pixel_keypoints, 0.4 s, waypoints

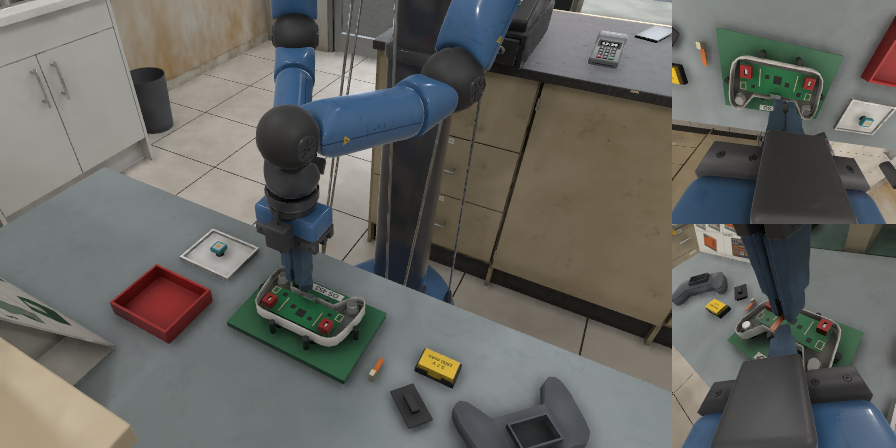R -47 89 754, 16 89 -43, -98 11 -14, 0. L -56 69 712, 0 77 64, -87 -32 38, 6. Base. Camera 1472, 0 -77 -64

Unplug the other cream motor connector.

R459483500477582500462586499 L548538467536625469549634472 B500500500
